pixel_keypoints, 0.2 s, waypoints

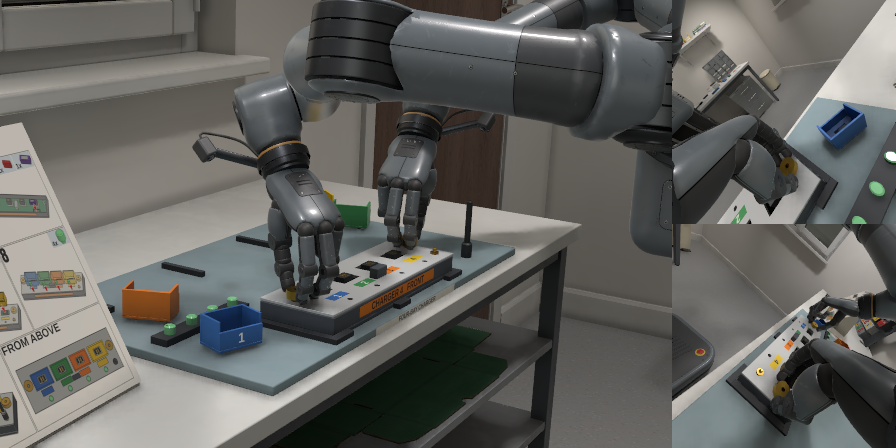R 105 13 1571, -3 97 26, -40 22 -89, 23, tips 17 30 124, 26 69 125, 6 69 125, -13 40 60. L -45 72 1331, -4 97 26, -60 -23 77, 22, tips 17 -27 123, 25 -67 125, 6 -65 124, -13 -40 59. Base. Camera 476, 4 -97 -26

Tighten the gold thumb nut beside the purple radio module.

R576387500569506502574518498t500499499i500500500m500500499r500500500 L462442500442584495478594504t500502500i500498500m500497500r500499499 B500500500
